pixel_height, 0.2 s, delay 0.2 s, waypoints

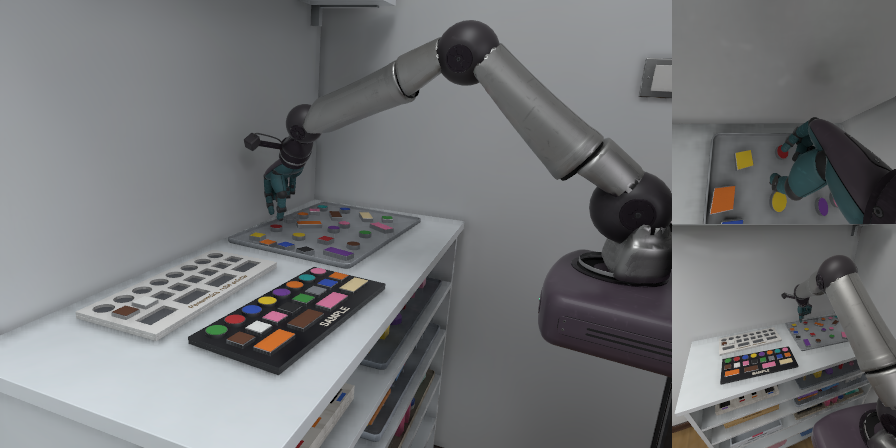R -122 301 1164, 0 100 0, -46 0 89, 22, tips 15 21 124, 15 73 125, 6 43 74, -9 40 66, -21 39 59. Base. Camera 362, 1 27 96, 100 -5 0

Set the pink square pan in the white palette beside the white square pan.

R288205062501513500500t500500500i500499500m500500500r500500500l500500500 B500500500
